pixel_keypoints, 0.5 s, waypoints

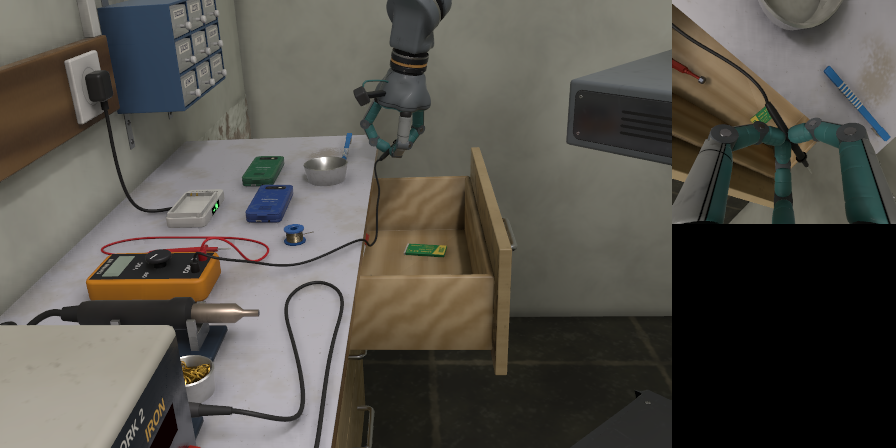R 97 -121 1160, -12 85 51, -11 -52 85, 3, tips 0 -7 132, 12 7 132, -6 2 132. Camera 552, -7 -92 -39

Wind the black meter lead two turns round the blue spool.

R561291513549392516547386512t500507495i490494493m509496493
